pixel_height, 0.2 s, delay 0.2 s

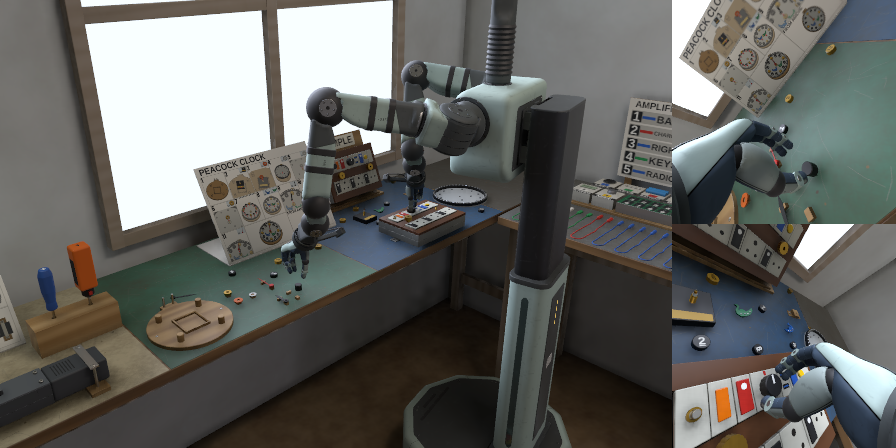R 233 727 1801, -1 100 0, 24 0 97, 33, tips 12 17 104, 20 62 105, 5 62 105, -8 34 54. L -119 747 1400, 0 100 0, 67 0 -74, 32, tips 13 -17 105, 20 -62 106, 5 -62 105, -8 -34 55. Base. Camera 800, -1 40 92, 100 2 0

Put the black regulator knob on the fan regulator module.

R411202082500500500501t500499500i500500500m500500500r500500501 L297271053500500500499t499500500i500500500m500500500r500500500 B500500500
